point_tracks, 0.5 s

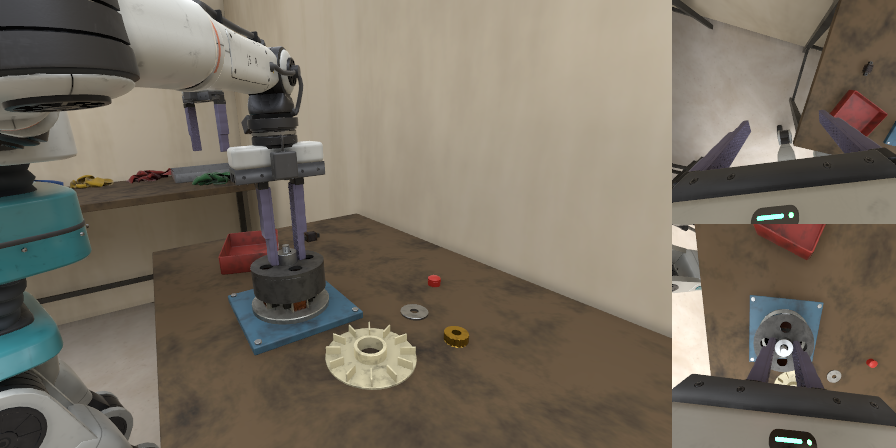R -77 46 533, 5 95 29, 90 -17 39, 32. L -348 -213 947, 5 96 29, 78 15 -61, 128. Base. Camera 292, -5 -96 -29
0: (277.7, 175.6, 0.498)
1: (269.3, 255.8, 0.523)
2: (301.2, 249.0, 0.543)
10: (202.3, 99.9, 0.912)
11: (224.8, 146.1, 0.902)
12: (195.1, 145.7, 0.992)
base: (0.000, 0.000, 0.000)

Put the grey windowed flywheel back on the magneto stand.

0: (278.0, 175.6, 0.499)
1: (272.6, 254.9, 0.526)
2: (298.2, 249.5, 0.542)
10: (202.2, 99.8, 0.912)
11: (224.7, 146.0, 0.902)
12: (195.0, 145.6, 0.992)
